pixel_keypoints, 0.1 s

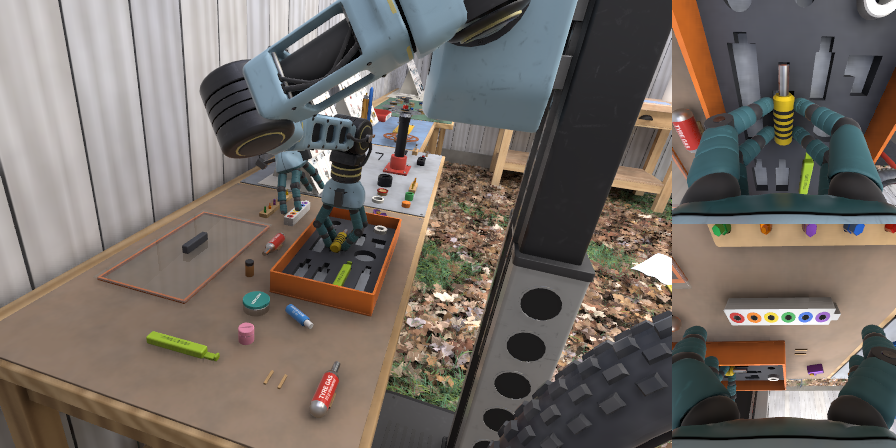R -76 -60 1005, 31 91 29, 30 -38 88, 112, tips 19 -83 121, 19 84 121, -19 82 122, -19 -83 121. L 8 31 861, -8 90 43, 96 19 -21, 18, tips 18 17 131, 19 -18 131, -19 -18 131, -19 17 131. Base. Camera 422, 8 -90 -42

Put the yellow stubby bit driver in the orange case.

R451402507458485511476459504t500498499i500500499m500501499r500499499 L508440500512523499493517501t500502500i500497500m500497500r500502500 B500500500
